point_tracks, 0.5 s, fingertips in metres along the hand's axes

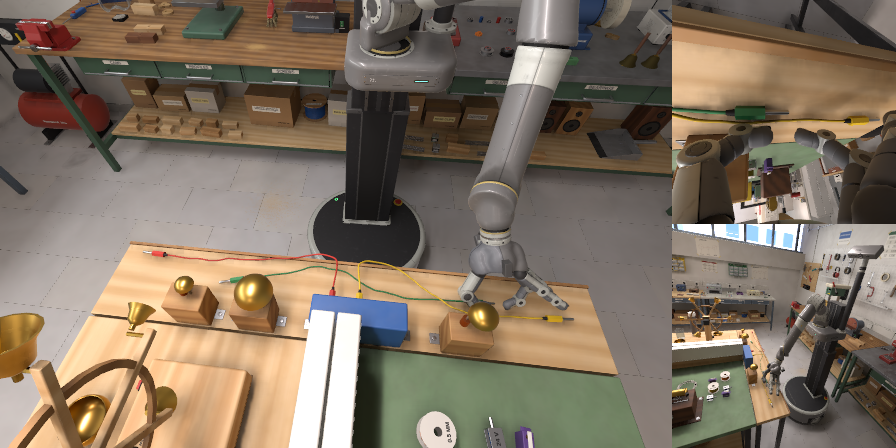R 373 196 768, 18 92 34, 98 -16 -11, 25, tips 0 -26 158, 30 124 157, 0 23 160, -30 125 157. Base. Camera 760, -1 -60 -80
0: (495.1, 261.7, 0.727)
1: (486.2, 308.9, 0.770)
2: (506.5, 306.3, 0.765)
3 thumb: (0.000, -0.026, 0.158)
4 index: (0.030, 0.124, 0.157)
5 middle: (0.000, 0.023, 0.160)
6 ring: (-0.030, 0.125, 0.157)
base: (0.000, 0.000, 0.000)

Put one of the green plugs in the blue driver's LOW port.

0: (491.0, 251.5, 0.753)
1: (482.6, 297.7, 0.796)
2: (502.3, 295.2, 0.791)
6 ring: (-0.030, 0.124, 0.157)
